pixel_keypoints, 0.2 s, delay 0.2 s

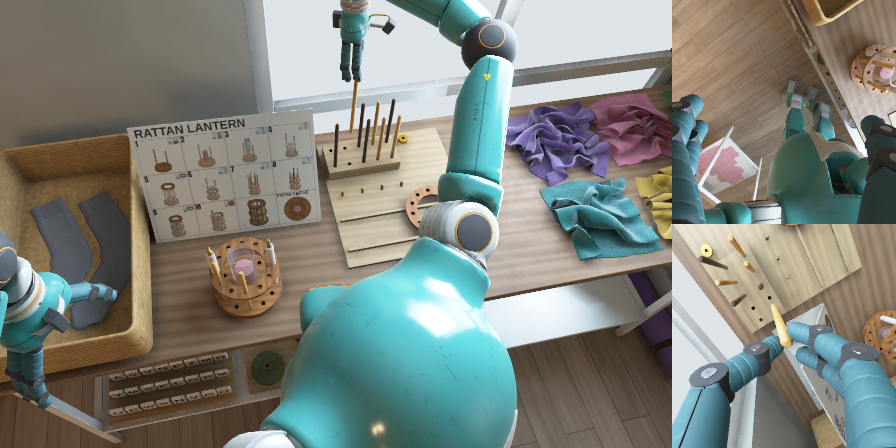R 41 -334 1137, 2 64 77, -24 75 -62, 6, tips 0 -9 146, 12 10 148, -12 17 147. L -340 154 673, -3 52 86, 39 -78 49, 126, tips 0 75 145, 12 -74 147, -12 -74 147. Base. Camera 1162, 4 -52 -85

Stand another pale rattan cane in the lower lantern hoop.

R511152419512234423508240427t500506497i500492497m500500500 L195623499 B500500500
